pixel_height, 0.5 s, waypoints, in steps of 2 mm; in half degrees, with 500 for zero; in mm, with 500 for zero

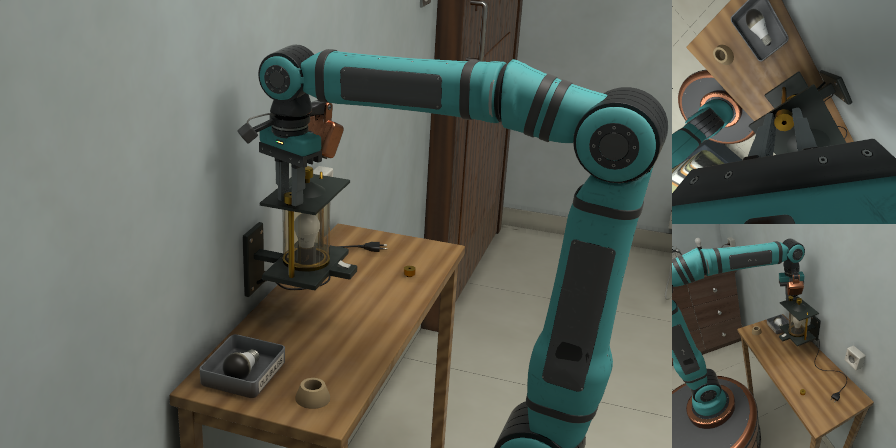R -74 632 1511, 0 100 0, -73 0 68, 24. Camera 1662, 1 41 91, 100 -1 0

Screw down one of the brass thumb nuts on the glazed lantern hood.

R290194515500622500476
